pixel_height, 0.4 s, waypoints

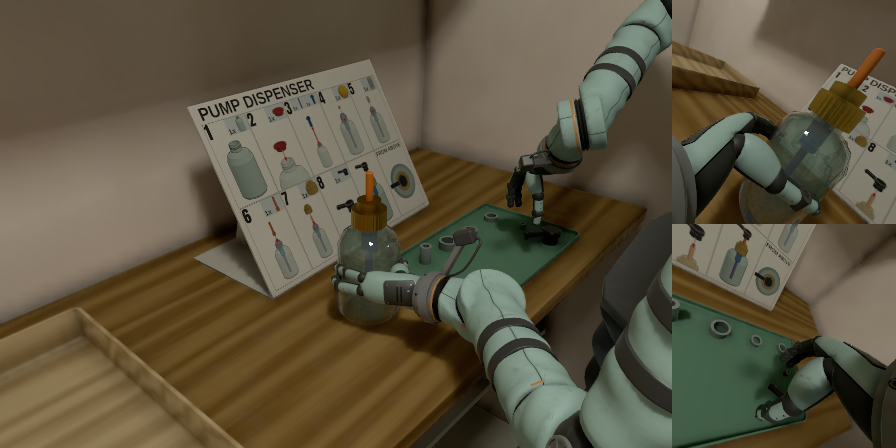R 311 425 882, -1 100 -1, -17 1 99, 64, tips 12 1 104, 20 78 106, 5 78 105. L 36 434 716, -24 24 94, 97 0 25, 81, tips 13 14 102, 18 -81 106, 3 -81 107. Base. Camera 513, -1 45 89, 100 2 0

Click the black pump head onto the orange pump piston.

R554217053501520499501t500500500i500500500m500500500 L366267079500500499487t499487502i499521501m500511499 B500500500
